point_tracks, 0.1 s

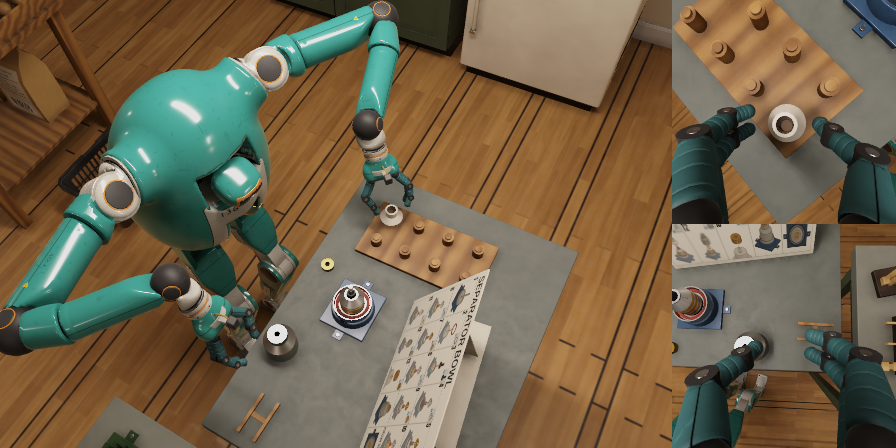R -188 254 1279, 50 63 60, -43 78 -46, 46, tips 0 -32 145, 12 31 146, -12 31 147. L 142 -50 1585, 29 79 54, -94 33 1, 63, tips 0 41 145, 12 -39 146, -12 -40 146. Base. Camera 1397, -7 -54 -84
0: (208.2, 314.3, 1.208)
1: (252.1, 331.8, 1.294)
2: (236.4, 359.3, 1.264)
3: (0.000, -0.032, 0.145)
4: (0.012, 0.031, 0.146)
5: (-0.012, 0.031, 0.147)
10: (378.5, 164.4, 1.520)
11: (374.9, 209.1, 1.586)
12: (405.4, 198.2, 1.585)
13: (0.000, 0.041, 0.145)
14: (0.012, -0.039, 0.146)
15: (-0.012, -0.040, 0.146)
base: (0.000, 0.000, 0.000)

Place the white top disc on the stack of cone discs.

0: (208.2, 314.3, 1.208)
1: (252.1, 331.8, 1.295)
2: (236.3, 359.4, 1.264)
3: (0.000, -0.031, 0.146)
10: (378.8, 167.2, 1.529)
11: (376.9, 210.9, 1.594)
12: (404.0, 201.3, 1.593)
13: (0.000, 0.036, 0.145)
14: (0.012, -0.034, 0.146)
15: (-0.012, -0.035, 0.146)
